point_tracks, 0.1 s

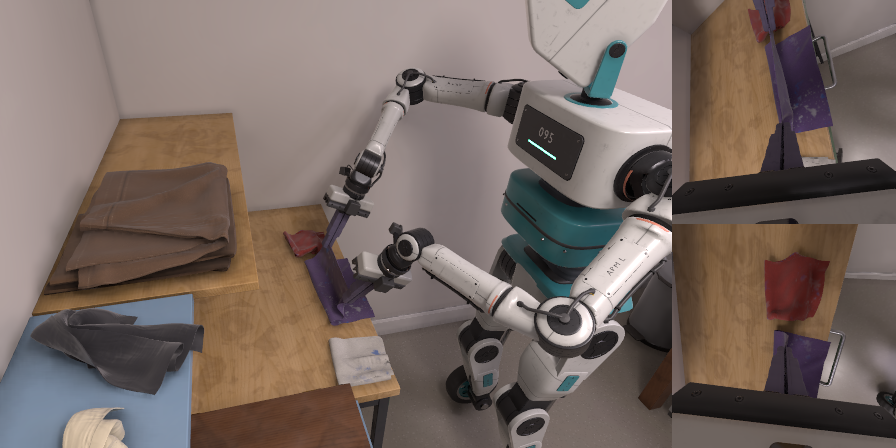R -24 55 1239, -42 82 38, 87 25 43, 2. L 33 179 1058, -50 53 68, 86 25 44, 2. Base. Camera 1575, 3 -83 -55
0: (344.6, 207.0, 1.193)
1: (323.3, 241.2, 1.234)
2: (330.0, 242.9, 1.244)
10: (376.0, 274.0, 0.976)
11: (352.1, 296.7, 1.063)
12: (344.5, 295.1, 1.053)
base: (0.000, 0.000, 0.000)

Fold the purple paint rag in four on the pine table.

0: (350.4, 210.0, 1.203)
1: (328.3, 243.4, 1.243)
2: (334.2, 245.1, 1.252)
10: (382.1, 276.7, 0.985)
11: (356.8, 298.9, 1.071)
12: (350.0, 297.3, 1.062)
